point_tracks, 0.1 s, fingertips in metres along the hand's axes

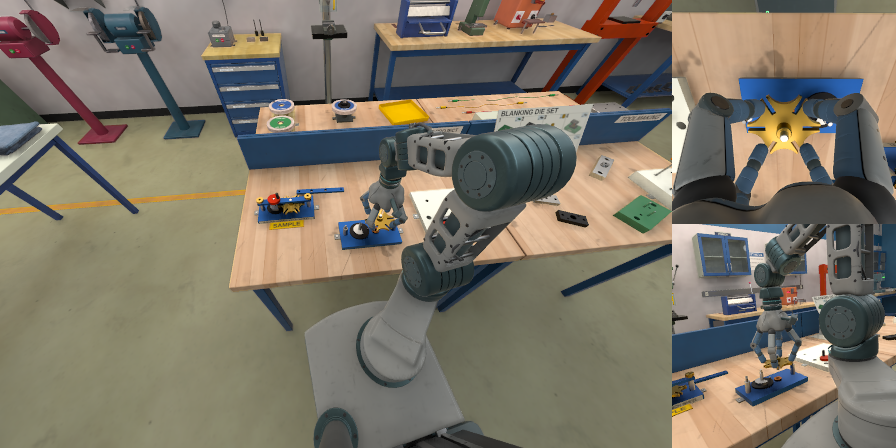R 149 -23 755, 0 60 80, -79 -50 37, 73, tips 0 -46 156, 46 0 156, 0 46 157, -46 0 156. Base. Camera 684, 0 -60 -80
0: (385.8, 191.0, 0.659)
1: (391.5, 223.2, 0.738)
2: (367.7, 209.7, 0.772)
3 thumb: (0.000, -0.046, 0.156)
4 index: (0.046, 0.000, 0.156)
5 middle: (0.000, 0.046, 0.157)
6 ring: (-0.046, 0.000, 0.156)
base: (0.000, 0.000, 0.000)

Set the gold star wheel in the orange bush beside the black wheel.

0: (383.4, 195.0, 0.667)
1: (387.3, 225.3, 0.749)
2: (367.6, 214.0, 0.778)
3 thumb: (0.000, -0.020, 0.148)
4 index: (0.007, 0.000, 0.141)
5 middle: (0.000, 0.007, 0.141)
6 ring: (-0.008, 0.000, 0.141)
